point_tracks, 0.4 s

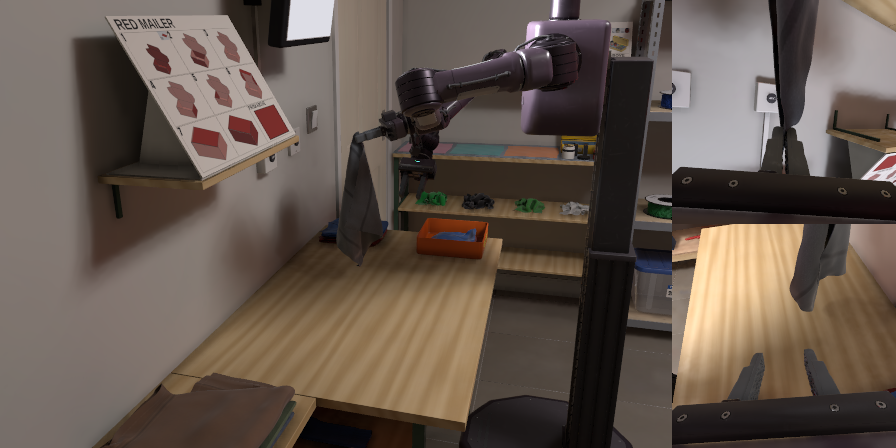R 231 -93 1917, -30 87 -40, -91 -13 40, 45. L 65 -237 1703, -95 31 -3, 13 31 -94, 3. Base. Camera 1512, -2 -95 -32
0: (418.7, 161.1, 1.965)
1: (419.1, 194.1, 1.904)
2: (399.3, 191.8, 1.930)
10: (399.5, 124.0, 1.707)
11: (359.1, 137.9, 1.692)
12: (357.7, 136.4, 1.714)
base: (0.000, 0.000, 0.000)

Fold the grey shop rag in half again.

0: (426.9, 167.9, 1.927)
1: (421.1, 200.8, 1.865)
2: (400.4, 196.3, 1.907)
10: (399.4, 124.0, 1.707)
11: (358.9, 137.8, 1.694)
12: (357.7, 136.5, 1.713)
